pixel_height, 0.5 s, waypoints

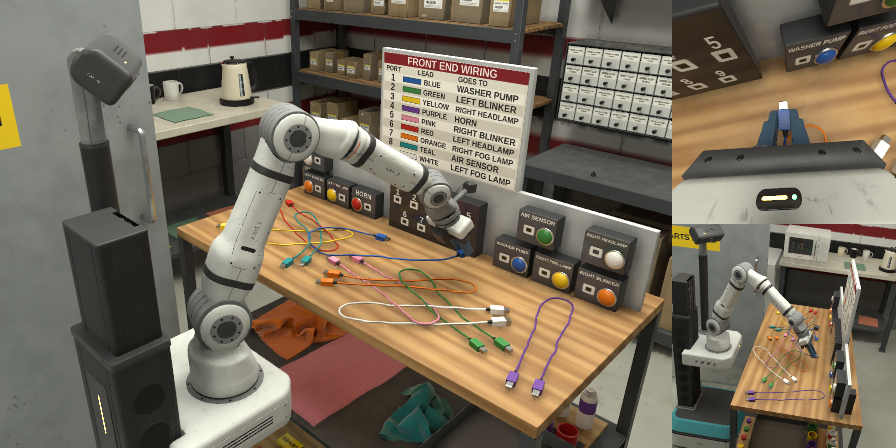R 314 672 1344, 45 83 33, 59 1 -81, 17. Base. Camera 748, 0 41 91, 100 0 0

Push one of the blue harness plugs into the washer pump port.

R491257055500483499484 B500500500
